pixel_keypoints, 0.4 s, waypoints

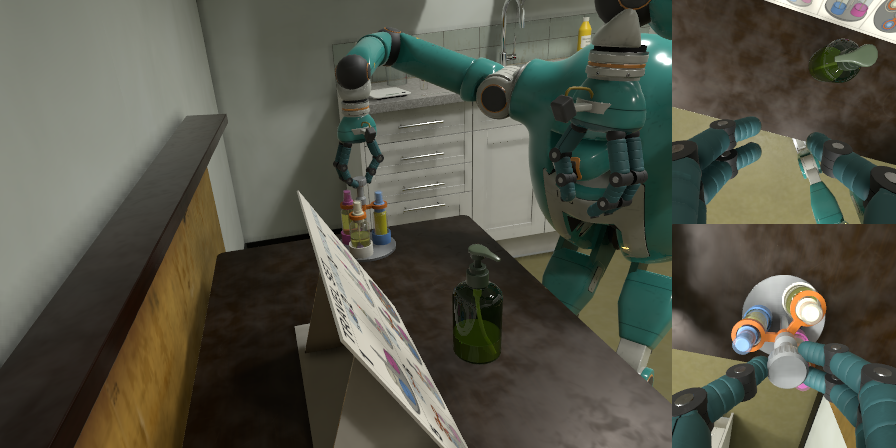R 56 -103 1117, 9 91 40, -91 23 -34, 21, tips 0 -19 145, 12 19 146, -12 21 146. L 317 -34 621, -1 92 40, -38 -37 85, 35, tips 0 27 145, 12 -26 146, -12 -25 146. Base. Camera 527, -11 -91 -39

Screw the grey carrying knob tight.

R520357501528435489518433513t500531483i500476489m500474489 L767317500728449503765472497t500500500i500499500m500499500 B500500500
